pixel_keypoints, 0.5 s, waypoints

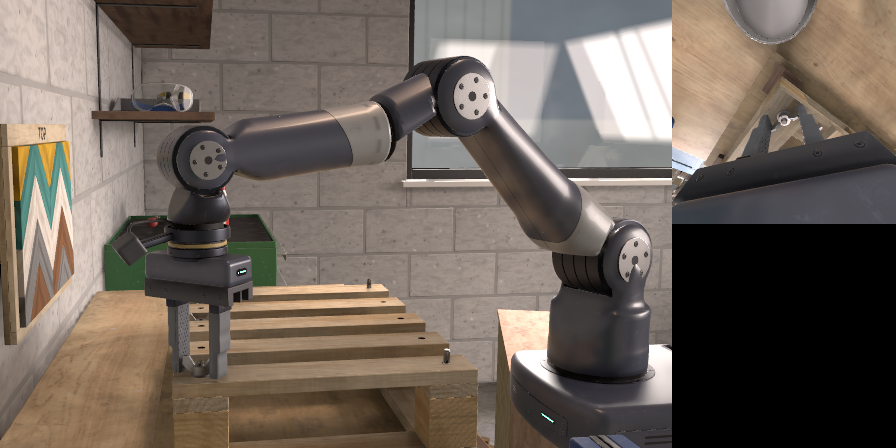R -150 152 838, -1 99 12, -89 -6 45, 39. Base. Camera 403, 1 -99 -13

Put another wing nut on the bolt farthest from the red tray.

R362542502392710496337695505 B500500500
